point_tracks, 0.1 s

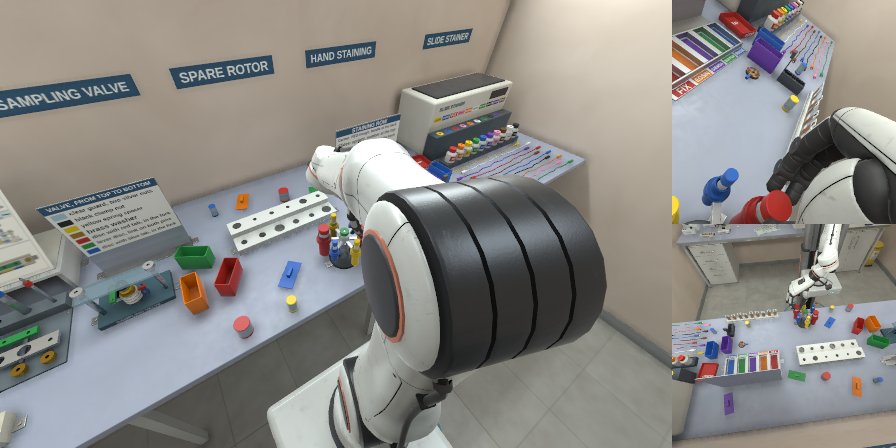R 90 8 778, 0 71 71, 85 -37 37, 25, tips 21 42 177, 34 89 178, 8 87 178, -14 61 79, -31 60 72. Base. Head -32 45. Camera 702, 0 -71 -70
0: (368.6, 194.4, 0.693)
1: (358.7, 228.4, 0.770)
2: (370.8, 222.8, 0.787)
3: (0.021, 0.042, 0.177)
4: (0.034, 0.089, 0.178)
5: (0.008, 0.087, 0.178)
6: (-0.014, 0.061, 0.079)
7: (-0.031, 0.060, 0.072)
base: (0.000, 0.000, 0.000)
head: (-0.551, 0.781)

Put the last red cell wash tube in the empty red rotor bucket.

0: (368.7, 192.9, 0.690)
1: (358.5, 227.3, 0.767)
2: (371.1, 221.6, 0.784)
3: (0.021, 0.041, 0.176)
4: (0.034, 0.090, 0.178)
5: (0.008, 0.089, 0.177)
6: (-0.014, 0.062, 0.079)
